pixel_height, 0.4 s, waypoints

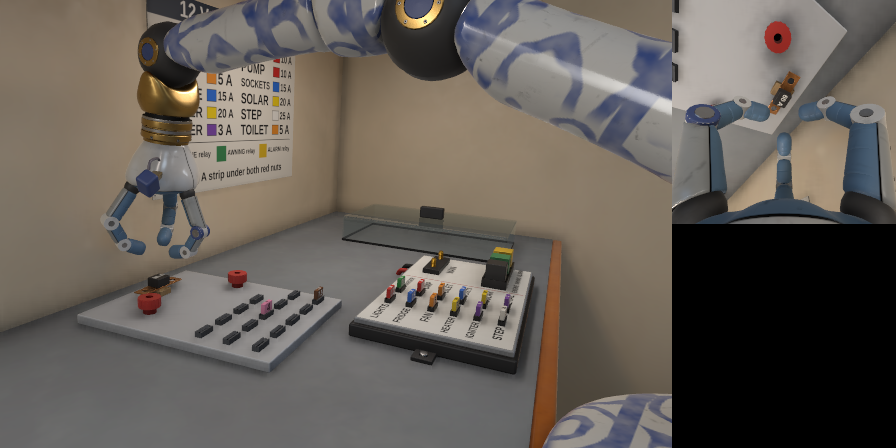R -227 186 638, -11 99 8, -92 -13 38, 36, tips 0 -26 132, 23 13 132, -22 13 133. Base. Camera 254, 1 21 98, 100 -5 0

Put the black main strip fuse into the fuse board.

R154259055501499501499t500499500i499500500m500500500
